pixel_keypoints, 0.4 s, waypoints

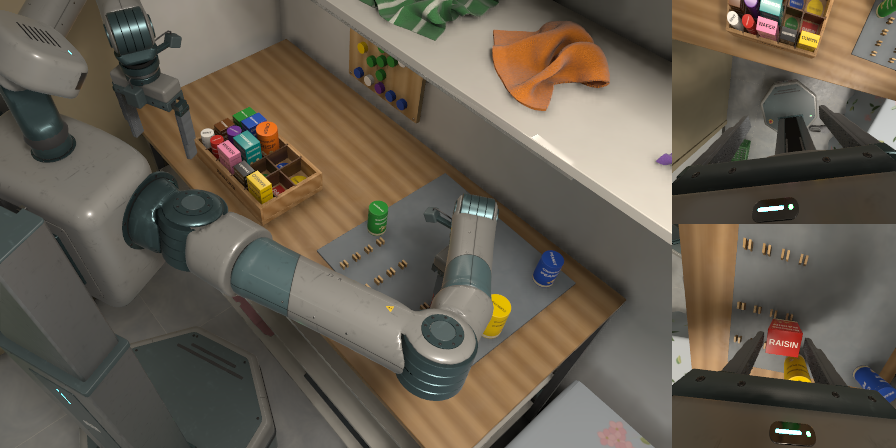R 251 144 1257, -1 62 79, 74 -52 42, 74. L -358 -174 1202, -1 62 79, 89 37 -28, 128. Base. Camera 1177, 0 -62 -79

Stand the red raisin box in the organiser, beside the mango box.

R622554505599618505626582505 L314306500357392500300357500 B500500500
